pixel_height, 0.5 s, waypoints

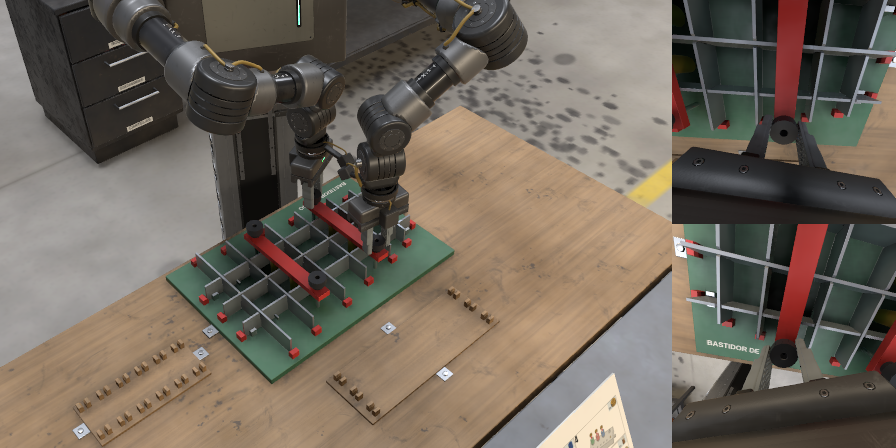R -42 1042 1217, 0 100 0, -38 0 -92, 33. L 86 1042 1077, 0 100 0, 84 0 55, 33. Base. Camera 1124, 0 68 74, 100 -1 0

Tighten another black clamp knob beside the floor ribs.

R312195083500413500515 L376242083500413500510 B500500500
